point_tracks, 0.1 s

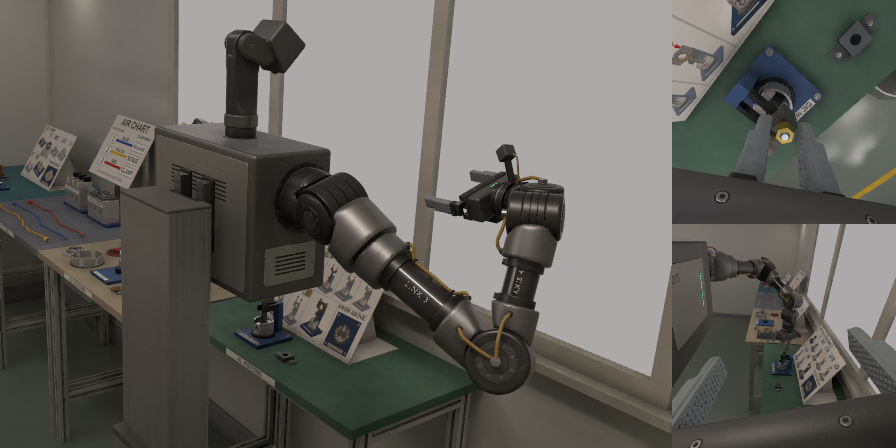R 223 -66 1436, -58 -18 80, 78 -43 46, 110. L -183 176 2159, -6 96 27, -37 23 -90, 23. Base. Camera 920, 6 -96 -26
0: (500.8, 197.7, 1.341)
1: (428.4, 202.1, 1.406)
2: (476.9, 174.3, 1.466)
10: (272.3, 244.5, 2.127)
11: (267.3, 287.1, 2.139)
12: (274.0, 282.5, 2.178)
base: (0.000, 0.000, 0.000)

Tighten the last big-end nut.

10: (272.6, 240.1, 2.123)
11: (267.5, 282.8, 2.136)
12: (274.3, 278.3, 2.175)
